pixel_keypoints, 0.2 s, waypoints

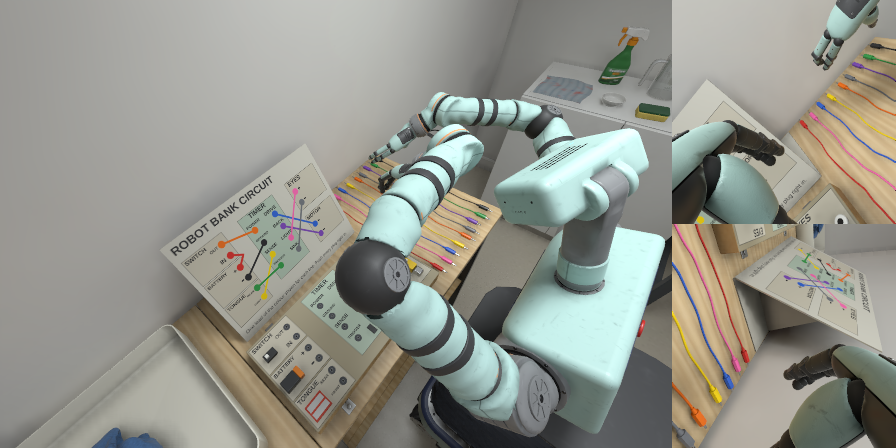R 149 -216 922, -38 15 91, -77 49 -40, 81, tips 13 -10 103, 18 89 104, 3 90 105. L 155 -64 706, 9 64 76, 74 47 -48, 81, tips 13 10 103, 18 -89 104, 3 -90 105. Base. Camera 1568, -9 -64 -77

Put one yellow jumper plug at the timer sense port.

R562384490546392489525416486t500500500i500500500 L570395501 B500500500
